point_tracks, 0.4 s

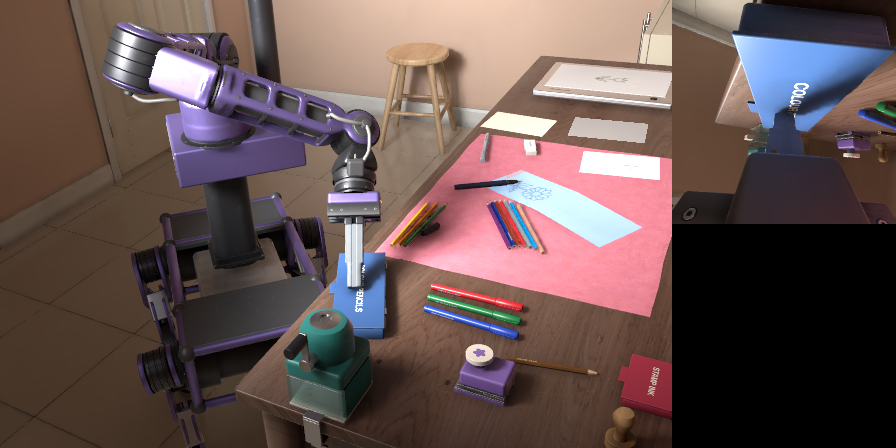R 28 86 1050, -1 95 -32, 100 -2 -9, 0. Camera 634, -7 -87 -50
0: (353.5, 205.0, 1.088)
1: (347.0, 279.7, 1.051)
2: (360.1, 279.4, 1.049)

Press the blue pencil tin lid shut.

0: (352.4, 200.8, 1.084)
1: (332.6, 276.2, 1.051)
2: (372.2, 275.6, 1.046)
